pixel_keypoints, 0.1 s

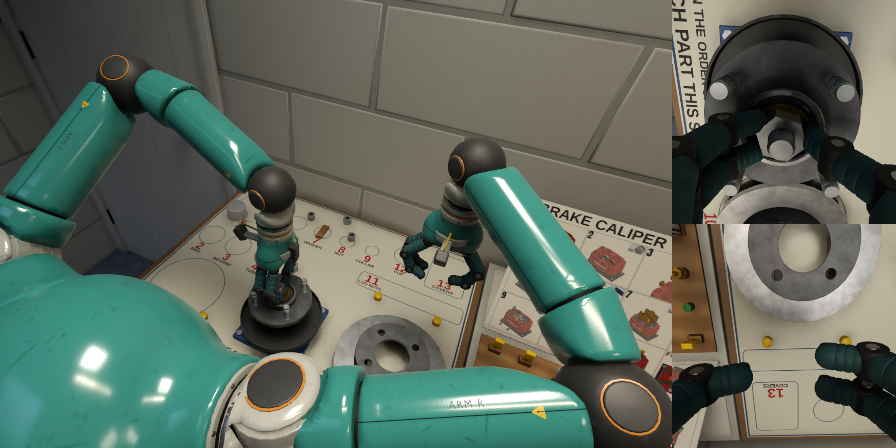R 176 95 650, -5 75 66, -91 -31 28, 37, tips 0 -28 130, 12 26 131, -12 26 131. L -109 122 717, -5 74 67, 44 -59 68, 23, tips 0 20 145, 12 -19 147, -12 -20 146. Base. Camera 710, 5 -74 -67

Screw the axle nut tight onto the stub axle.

R616504500616589499582570501t500500500i500500500m500501500 L441527497450587488438597509t500486494i500513496m500513496
